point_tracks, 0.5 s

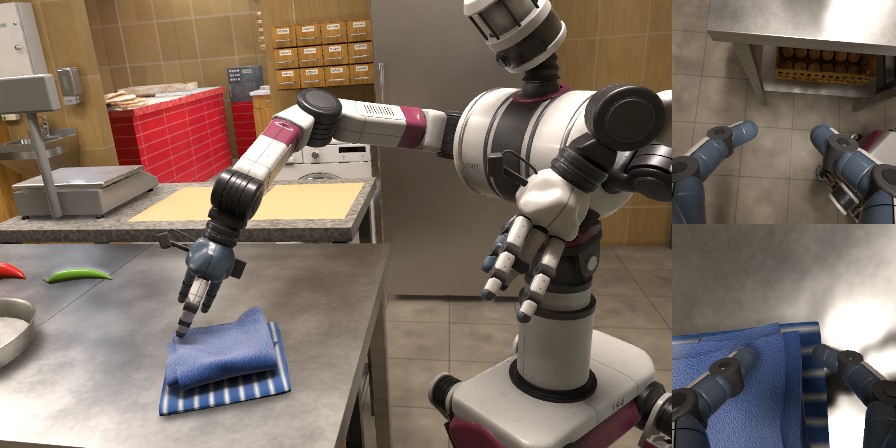R -255 166 912, -38 92 0, -16 -7 98, 42, tips 0 -31 145, 23 103 129, 0 29 146, -23 101 131. L 202 62 687, -50 78 39, 20 -33 92, 39, tips 0 29 145, 23 -103 129, 0 -28 147, -23 -102 129. Camera 446, -8 -94 -32
0: (211.5, 255.2, 0.911)
1: (182.5, 325.4, 0.881)
2: (186.6, 316.4, 0.942)
3: (0.000, -0.031, 0.145)
4: (0.023, 0.103, 0.129)
5: (0.000, 0.029, 0.146)
6: (-0.023, 0.101, 0.131)
10: (554.6, 196.4, 0.641)
11: (491.4, 261.9, 0.715)
12: (494.8, 281.3, 0.660)
13: (0.000, 0.029, 0.145)
14: (0.023, -0.103, 0.129)
15: (0.000, -0.028, 0.147)
16: (-0.023, -0.102, 0.129)

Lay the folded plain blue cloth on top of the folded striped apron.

0: (207.5, 256.4, 0.913)
1: (183.0, 327.4, 0.885)
2: (186.7, 319.8, 0.939)
3: (0.000, -0.027, 0.145)
4: (0.023, 0.102, 0.130)
5: (0.000, 0.027, 0.146)
6: (-0.023, 0.103, 0.128)
10: (554.6, 196.5, 0.641)
11: (491.4, 262.0, 0.714)
12: (494.9, 281.3, 0.660)
14: (0.023, -0.102, 0.129)
